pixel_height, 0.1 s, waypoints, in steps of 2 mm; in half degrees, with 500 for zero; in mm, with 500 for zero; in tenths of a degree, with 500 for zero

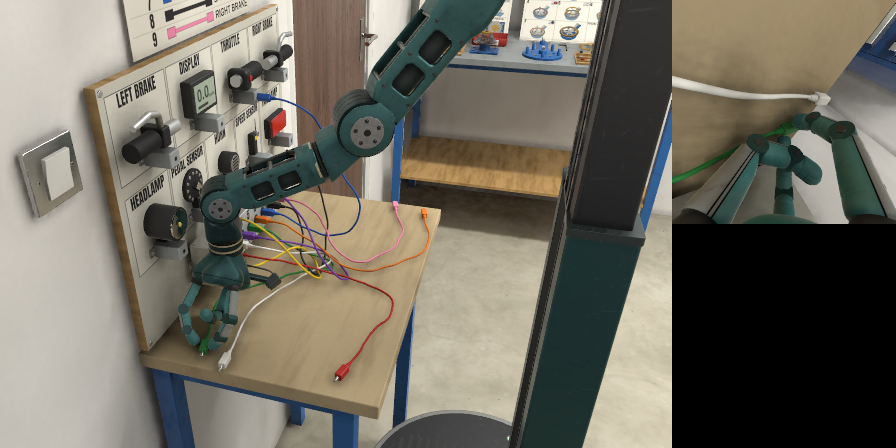R -222 680 793, -20 77 -61, -24 -64 -73, 29, tips 0 29 104, 17 10 152, -17 10 152. Base. Camera 1511, 0 50 87, 100 0 0

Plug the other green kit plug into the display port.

R207338415500501499500t500501502i500500500m500500501 B500500500
